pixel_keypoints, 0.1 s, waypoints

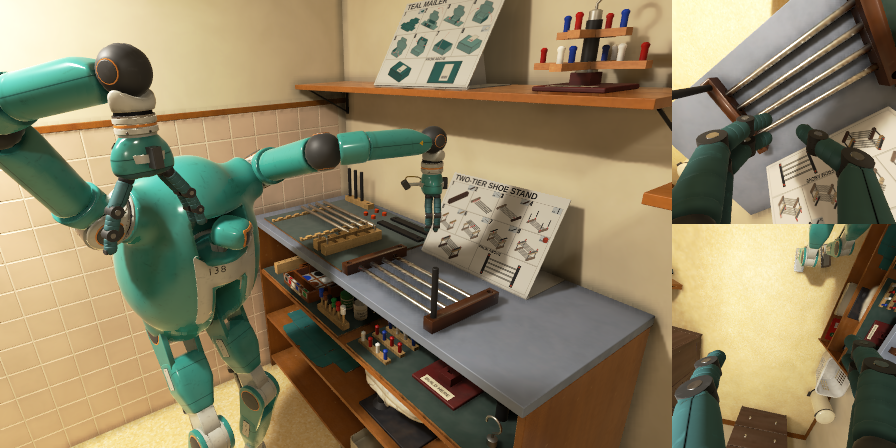R -283 7 668, 4 93 35, 61 -30 73, 126, tips 0 -75 146, 12 74 147, -12 74 147. L 265 0 1189, 4 95 31, 7 -31 95, 26, tips 0 22 145, 12 -21 147, -12 -21 147. Base. Camera 1485, -4 -93 -36

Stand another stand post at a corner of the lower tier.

R305392500275528501360484500 L594436500592494503594504497t500499500i500500500m500500500 B467547560
